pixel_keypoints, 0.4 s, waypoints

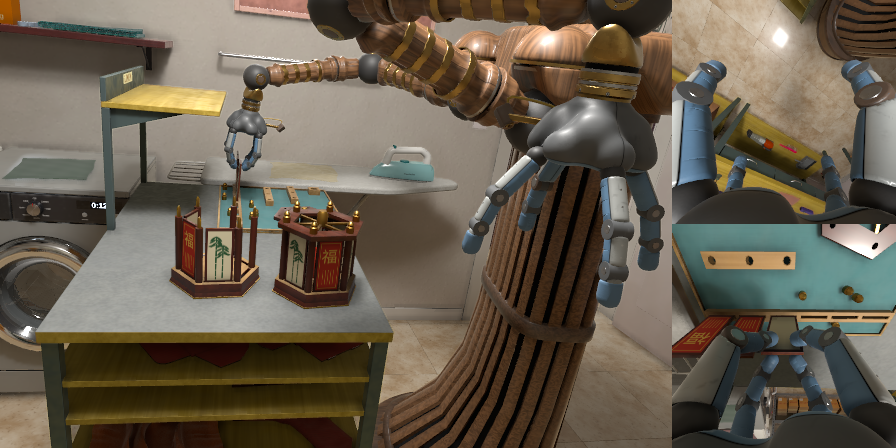R -319 -201 1683, -24 92 30, -53 14 -84, 31, tips 0 -25 179, 25 0 179, 0 25 179, -26 0 179. L 274 31 616, -11 94 33, -2 -33 94, 195, tips 0 110 179, 110 0 179, 0 -110 179, -110 0 179. Base. Camera 544, 10 -94 -33

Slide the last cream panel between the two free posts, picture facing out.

R410356500407408495401408506t500512500i488500500m500488500r512500500 L749391500689492500770596500 B500500500
